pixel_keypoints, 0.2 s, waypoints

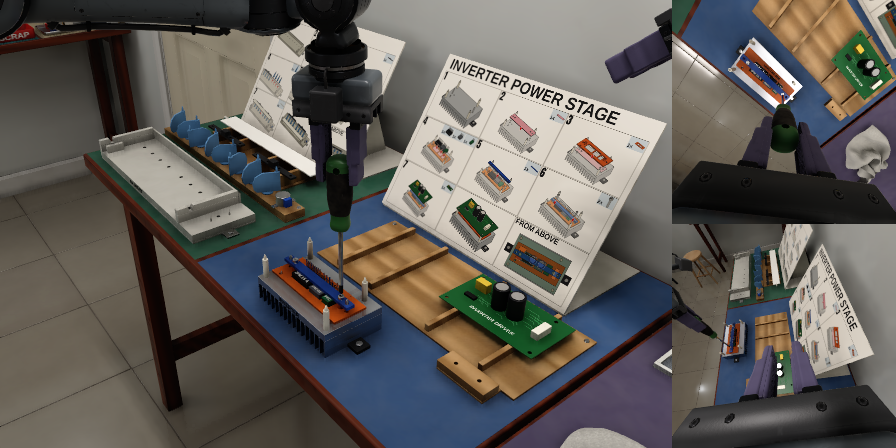R 329 -179 728, -46 24 85, 80 -31 52, 22. L 5 -65 791, 3 87 50, 94 15 -32, 31. Base. Camera 601, -1 -86 -51

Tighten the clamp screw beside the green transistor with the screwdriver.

R877177500778267500799257500 L500276498520417513485421487 B500500500
